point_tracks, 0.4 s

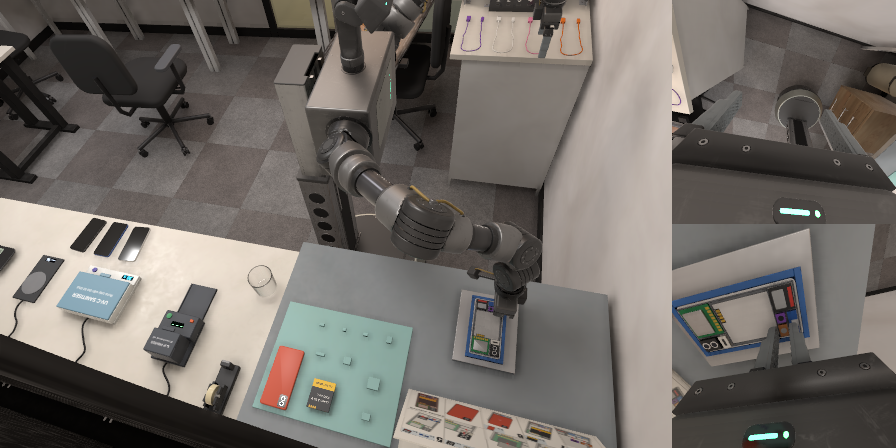R 427 221 1112, 14 57 81, 27 -81 52, 16. L 628 -554 1295, 14 57 81, -25 81 -52, 110. Base. Camera 1128, -14 -57 -81
0: (507.0, 287.2, 1.014)
1: (497.7, 314.0, 1.103)
2: (498.7, 301.4, 1.121)
10: (552.2, 1.8, 1.197)
11: (541.5, 53.7, 1.261)
12: (541.4, 28.5, 1.329)
base: (0.000, 0.000, 0.000)

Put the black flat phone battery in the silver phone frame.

0: (505.1, 286.2, 1.003)
1: (495.9, 313.4, 1.091)
2: (496.8, 300.6, 1.110)
base: (0.000, 0.000, -0.001)
